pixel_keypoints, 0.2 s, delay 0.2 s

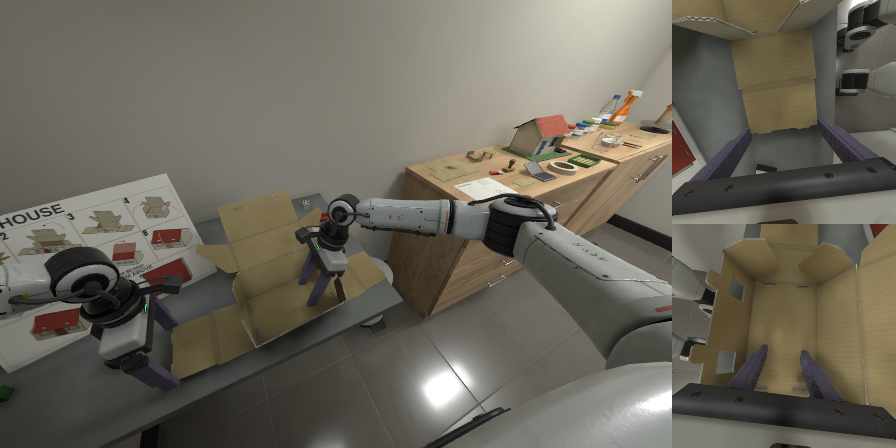R -76 179 600, -37 81 45, -42 -58 70, 60. L -349 269 472, 0 77 63, 49 55 -67, 121. Base. Camera 540, 0 -77 -64

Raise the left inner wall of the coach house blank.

R486551507477618507467583507 L302606425336706436337617439 B500500500
